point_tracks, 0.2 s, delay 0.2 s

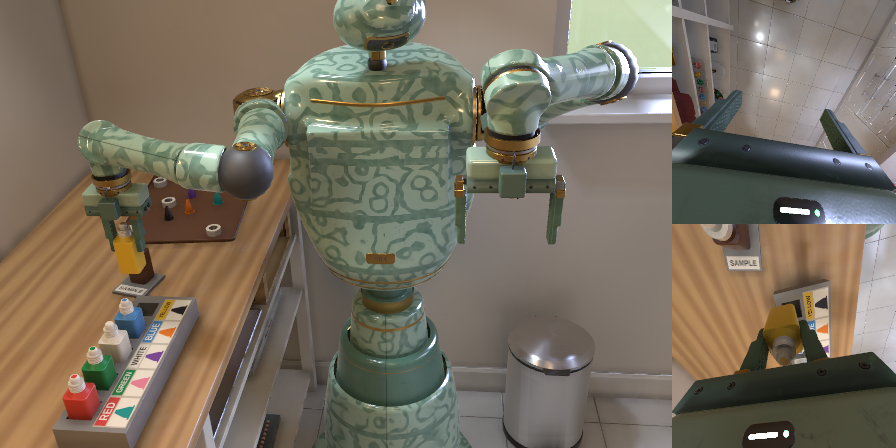R -400 39 1374, 6 87 49, 99 1 -14, 41. L 233 13 981, 6 87 49, 99 0 -14, 110. Base. Camera 1746, -6 -87 -49
0: (113.4, 187.2, 1.315)
1: (111.6, 242.9, 1.378)
2: (141.8, 243.4, 1.369)
10: (509.9, 152.0, 0.922)
11: (553.8, 232.5, 0.973)
12: (456.9, 231.9, 0.990)
base: (0.000, 0.000, 0.000)

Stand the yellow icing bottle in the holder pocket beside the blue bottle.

0: (123.4, 219.7, 1.324)
1: (122.0, 273.7, 1.387)
2: (150.6, 274.3, 1.378)
10: (509.6, 151.9, 0.923)
11: (553.5, 232.3, 0.973)
12: (456.6, 231.7, 0.990)
base: (0.000, 0.000, 0.001)
